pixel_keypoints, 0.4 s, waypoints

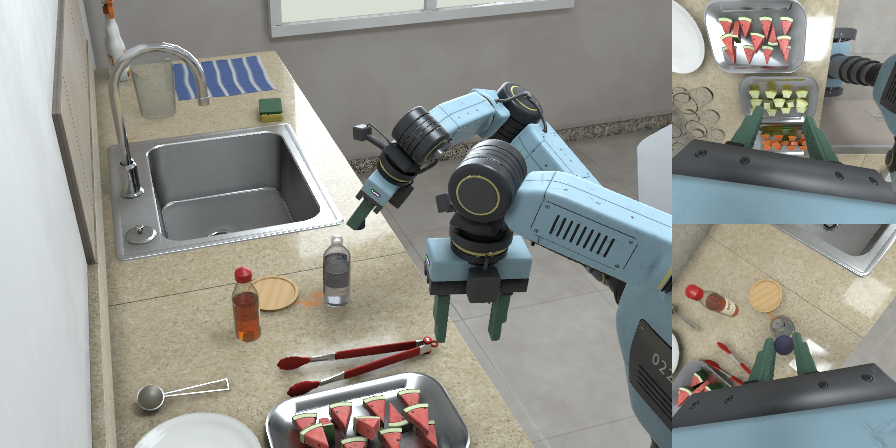R 40 -12 1276, -45 61 65, 43 -49 76, 25. L 160 128 879, 0 83 55, 100 -3 5, 55. Camera 1841, 0 -83 -55

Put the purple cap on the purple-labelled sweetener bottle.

R554424497518495505522486490 L640535500
